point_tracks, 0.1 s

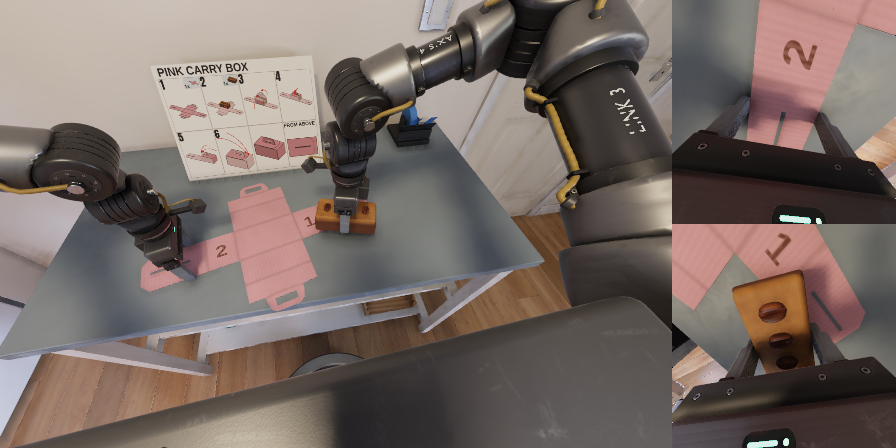R 24 -20 571, 0 60 80, 10 -80 59, 66. L -349 82 553, 0 59 81, 40 74 -54, 91. Camera 508, 0 -59 -80
0: (346.8, 177.8, 0.475)
1: (343.5, 229.0, 0.546)
2: (346.3, 201.6, 0.597)
10: (156.2, 228.4, 0.457)
11: (188.9, 277.9, 0.523)
12: (186.4, 239.2, 0.583)

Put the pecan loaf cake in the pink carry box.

0: (313.0, 180.1, 0.468)
1: (316.2, 231.5, 0.539)
2: (317.5, 203.9, 0.590)
10: (161.0, 223.4, 0.464)
11: (190.4, 273.2, 0.530)
12: (191.8, 234.9, 0.592)
